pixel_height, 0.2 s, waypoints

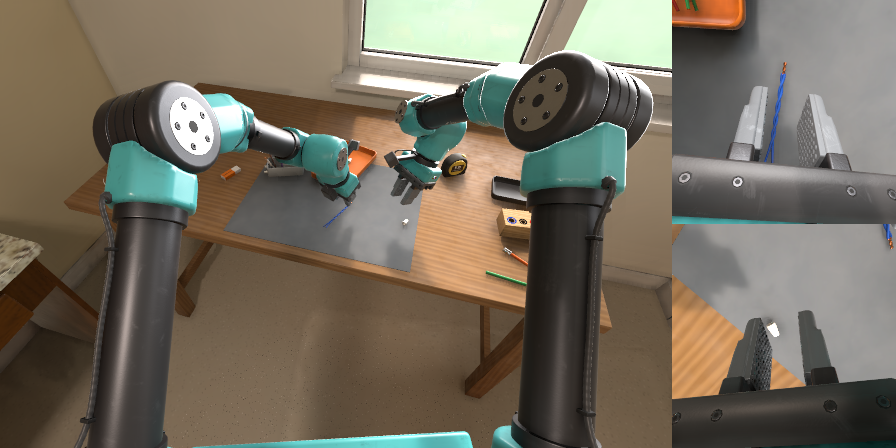R 169 601 619, -37 90 -23, -59 -4 81, 26. L 24 636 656, 23 93 30, 77 1 -64, 28. Camera 696, 0 75 66, 100 0 0

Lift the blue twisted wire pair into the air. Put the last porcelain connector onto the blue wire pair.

R405200080510491487500 L344194060
